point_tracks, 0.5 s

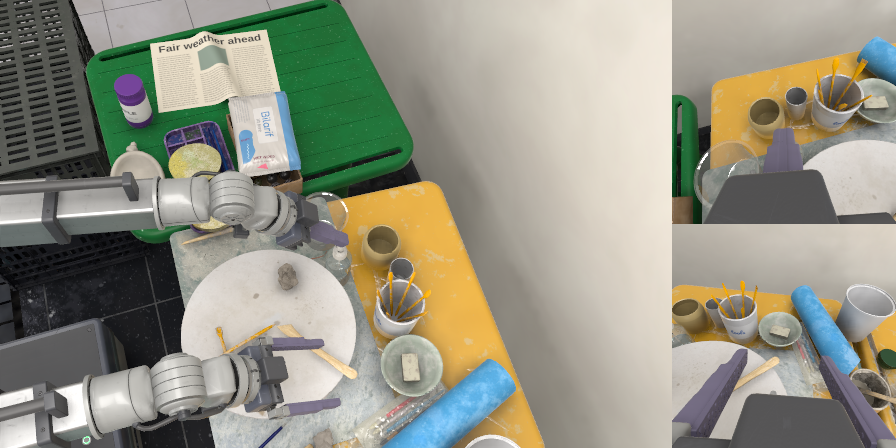R -19 222 941, 73 10 67, 27 86 -43, 80. L 8 26 1072, 66 26 71, 12 89 -45, 0. Camera 1132, 5 -46 -89
0: (256.0, 377.4, 0.860)
1: (313.2, 340.7, 0.962)
2: (331.0, 405.5, 0.919)
10: (289.4, 219.1, 0.987)
11: (340.2, 243.5, 1.067)
12: (338.8, 232.9, 1.076)

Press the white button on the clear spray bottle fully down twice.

0: (255.5, 377.5, 0.859)
1: (312.8, 340.7, 0.961)
2: (330.6, 405.6, 0.919)
10: (295.3, 220.9, 0.993)
11: (340.7, 247.1, 1.079)
12: (339.2, 236.6, 1.088)
